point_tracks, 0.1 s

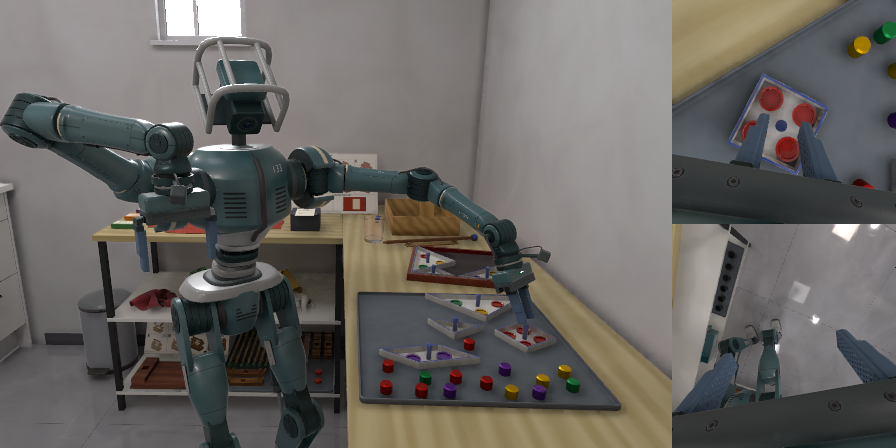R -284 61 874, -1 96 26, -81 15 -57, 110. L 458 222 1164, 28 96 -6, -73 17 -66, 33. Base. Camera 583, 1 -96 -26
0: (173.2, 191.7, 0.842)
1: (212.5, 250.3, 0.911)
2: (141.1, 263.8, 0.836)
10: (509.8, 267.1, 1.171)
11: (519.5, 318.4, 1.146)
12: (529.8, 312.0, 1.181)
base: (0.000, 0.000, 0.000)

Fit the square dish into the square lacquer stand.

0: (173.2, 191.7, 0.842)
1: (212.5, 250.4, 0.911)
2: (141.1, 263.8, 0.836)
10: (509.8, 267.8, 1.172)
11: (519.5, 319.0, 1.147)
12: (529.8, 312.6, 1.182)
